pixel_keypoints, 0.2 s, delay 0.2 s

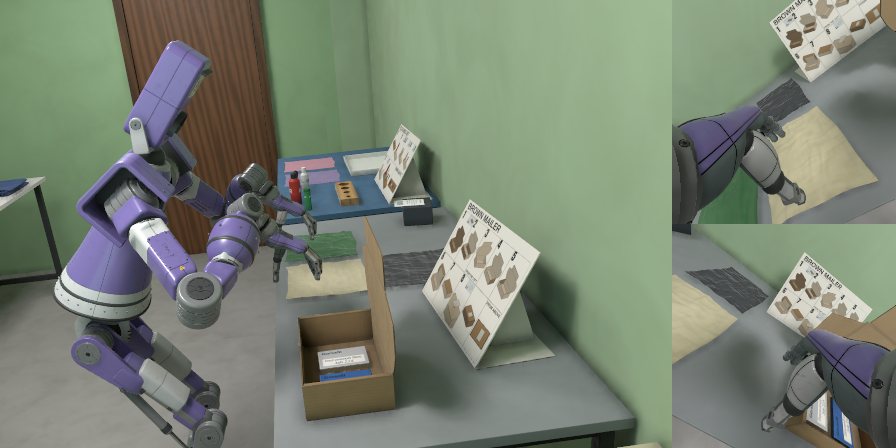R -103 133 1553, 9 94 33, 99 -12 7, 90, tips 15 -6 124, 21 98 126, 4 99 125, -12 100 122. L -123 41 1828, 9 94 33, -99 12 -7, 84, tips 15 3 124, 21 -96 126, 4 -97 125, -13 -96 122. Base. Camera 779, -9 -94 -33

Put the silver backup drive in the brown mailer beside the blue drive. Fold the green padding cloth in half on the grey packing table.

R454510500437579500481571500t500500500i500503499m500500500r500500500 L454463500t500500500i500500500m500500500r500500500 B490571501
